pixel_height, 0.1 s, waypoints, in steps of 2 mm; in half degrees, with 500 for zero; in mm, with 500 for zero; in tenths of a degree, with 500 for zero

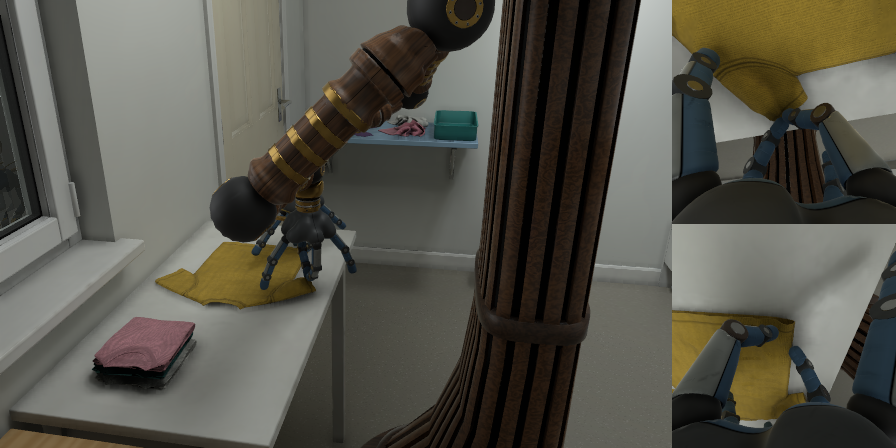R -102 684 1518, 0 100 0, 61 0 -80, 29, tips 0 -25 179, 146 0 157, 0 24 179, -146 0 157. L -70 679 1309, 0 100 0, -37 0 93, 0, tips 0 10 176, 116 0 177, -1 -4 172, -115 0 177. Base. Camera 1521, 0 38 92, 100 1 0

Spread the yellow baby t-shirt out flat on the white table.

R300243417499478500499t500499500i499500500m500500500r501500500 L308275421500500499500t500482487i500500500m501522483r500500500 B500499500
